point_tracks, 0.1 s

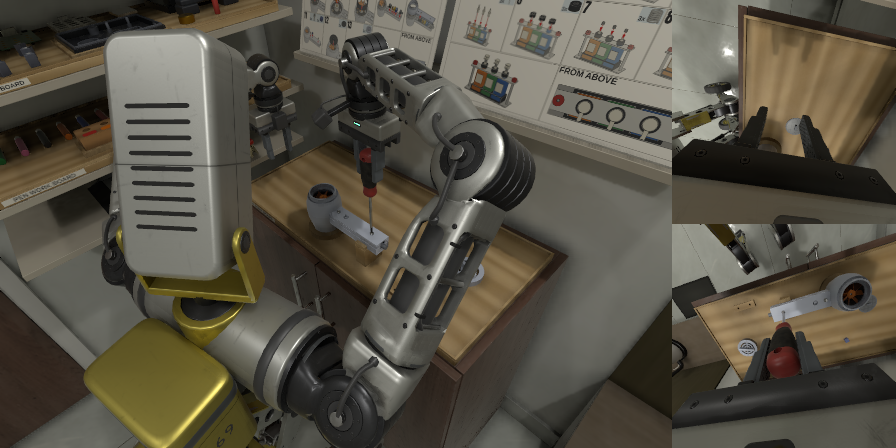R 63 -100 731, 9 74 67, -62 -49 62, 33. L -148 -194 1018, 9 74 67, 78 -47 42, 45. Base. Camera 683, -9 -74 -67
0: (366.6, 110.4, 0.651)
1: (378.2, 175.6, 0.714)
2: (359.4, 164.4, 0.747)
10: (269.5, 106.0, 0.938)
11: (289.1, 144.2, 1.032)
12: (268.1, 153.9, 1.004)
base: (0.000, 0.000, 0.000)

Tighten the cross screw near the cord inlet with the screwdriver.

0: (366.9, 110.7, 0.650)
1: (378.2, 171.5, 0.724)
2: (359.2, 168.2, 0.737)
10: (269.6, 106.1, 0.938)
11: (289.2, 144.3, 1.032)
12: (268.2, 154.1, 1.005)
